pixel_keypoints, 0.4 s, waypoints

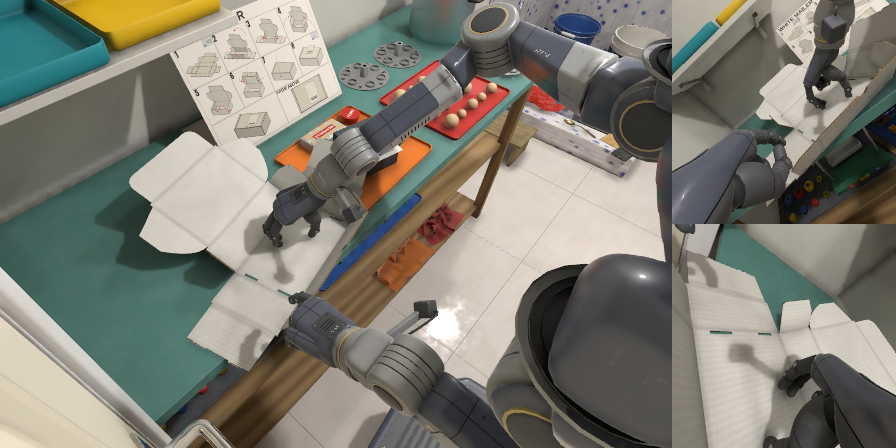R -86 26 902, -6 58 82, -97 16 -18, 54, tips 13 11 124, 23 80 125, 6 79 124, -10 40 62, -21 40 56. L -38 176 697, -24 46 86, 68 70 -19, 0, tips 33 -78 94, 29 -110 122, 5 -40 64, -10 -37 59, -22 -37 54. Base. Camera 1544, 2 -65 -76

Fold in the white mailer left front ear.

R458468510474517508443525509t502502500i500500500m500502501r500501500l500500500 L517671545500701539489685538t500499501i500500500m500500500r500500500l500500500 B500500500
